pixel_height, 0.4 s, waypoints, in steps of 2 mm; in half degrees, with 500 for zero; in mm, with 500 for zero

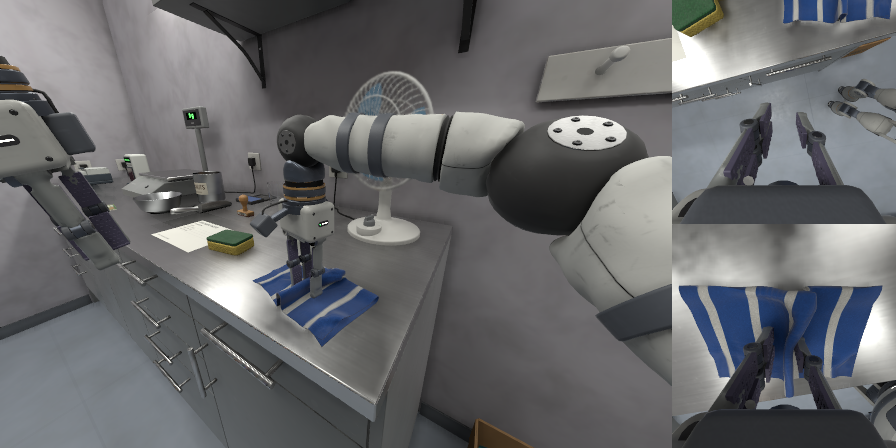R -47 230 335, 0 100 0, 69 0 -72, 25. L -277 113 238, 10 98 20, 69 7 -72, 31. Camera 1160, 0 34 94, 100 0 0

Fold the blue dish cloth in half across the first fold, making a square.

R307283463499498500482 L099244523
